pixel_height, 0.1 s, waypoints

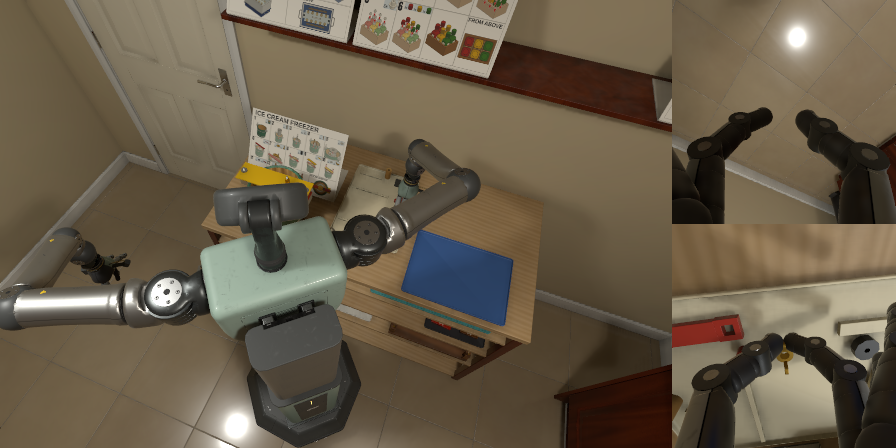R 317 1267 887, -2 100 -7, -35 -7 -93, 0, tips 0 -9 144, 23 86 142, 0 7 146, -23 85 142. L -756 1274 532, -1 100 0, 19 1 -98, 19, tips 0 19 145, 23 -102 129, 0 -17 147, -23 -103 129. Base. Camera 1327, 2 85 53, 100 -3 0

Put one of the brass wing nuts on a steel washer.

R390195111500500500501t500506497i500497501m500489495r500498501 L115281053500500500499t500500500i500500501m500500500r500499499 B500500500
